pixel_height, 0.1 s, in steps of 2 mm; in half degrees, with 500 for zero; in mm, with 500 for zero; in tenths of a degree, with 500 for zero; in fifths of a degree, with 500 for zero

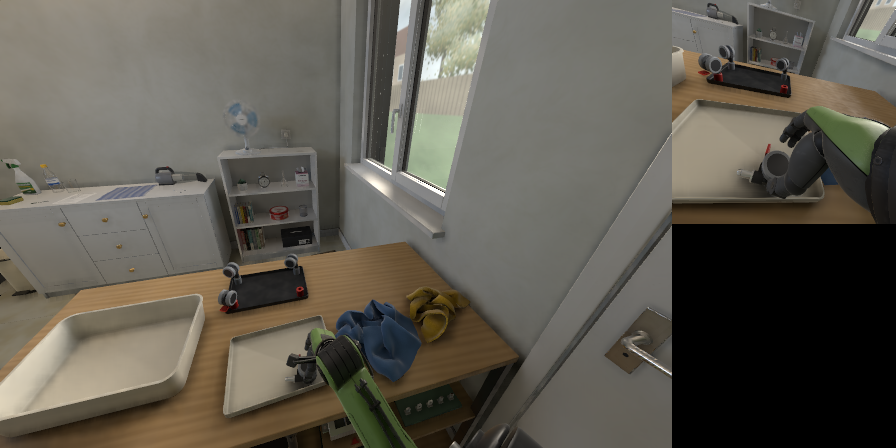R -72 597 360, -34 94 1, 2 0 100, 59, tips 15 10 124, 24 84 125, 6 84 125, -10 40 67. Base. Head -35 28. Camera 1419, 0 47 88, 100 0 0

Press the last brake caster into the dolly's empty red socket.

R307364404500500501499t499500500i500500500m500500500r500500499 B500500500
